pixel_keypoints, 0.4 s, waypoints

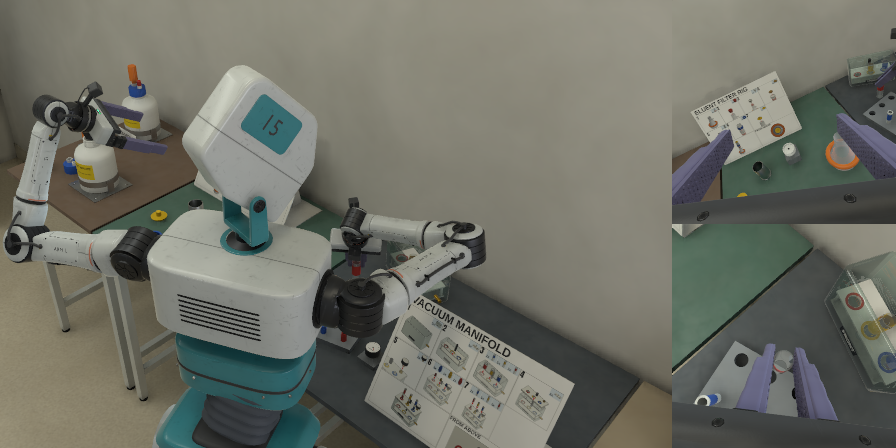R 56 101 2039, 4 40 92, 99 8 -7, 23. L -458 -224 1842, 64 9 77, 55 64 -53, 128. Base. Camera 1416, 2 -81 -59

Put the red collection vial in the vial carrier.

R533483510537509509547515503 L271348500326389500301337500 B500500500
